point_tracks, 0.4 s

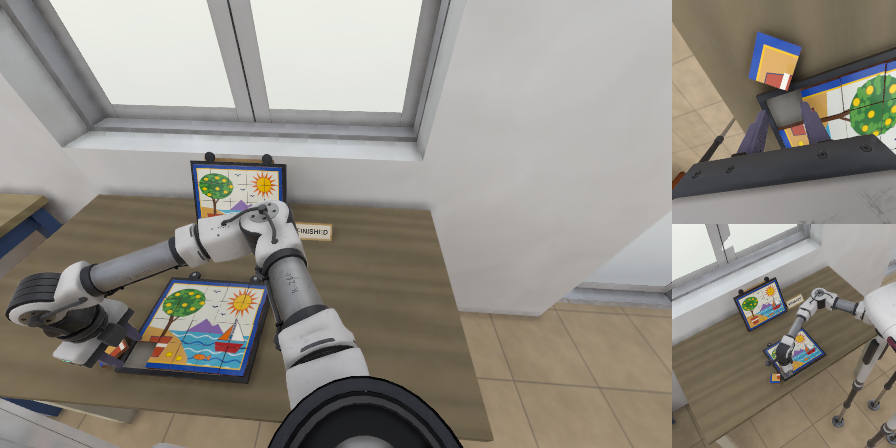R -461 275 562, -1 70 71, 18 -70 69, 45. Base. Camera 639, 0 -70 -71
0: (87.9, 325.3, 0.476)
1: (113.5, 364.2, 0.539)
2: (135.6, 333.5, 0.584)
base: (0.000, 0.000, 0.000)

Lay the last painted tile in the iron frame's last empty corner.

0: (68.8, 321.1, 0.479)
1: (92.8, 364.9, 0.536)
2: (130.2, 327.1, 0.590)
